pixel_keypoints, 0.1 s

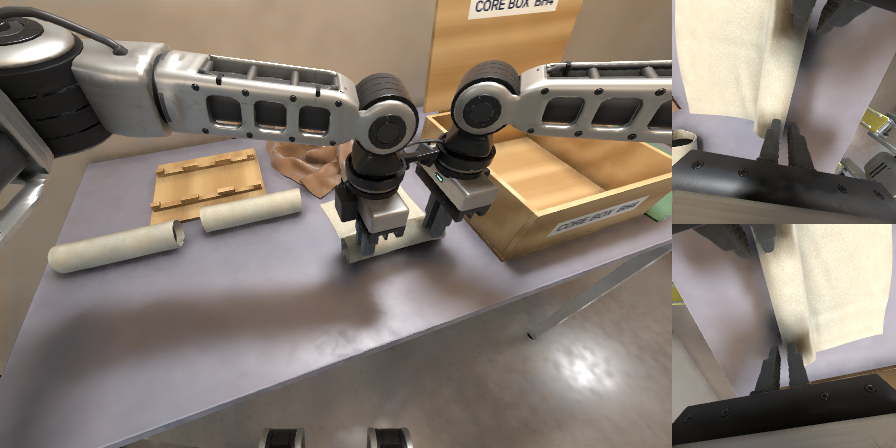R 161 2 457, 0 66 75, -30 -72 63, 12. L 45 29 433, 0 66 75, 30 72 -63, 12. Base. Head 0 49. Camera 399, 0 -66 -75

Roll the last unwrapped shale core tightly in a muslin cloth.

R615407521598507513587484519 L533432522530533514521508520
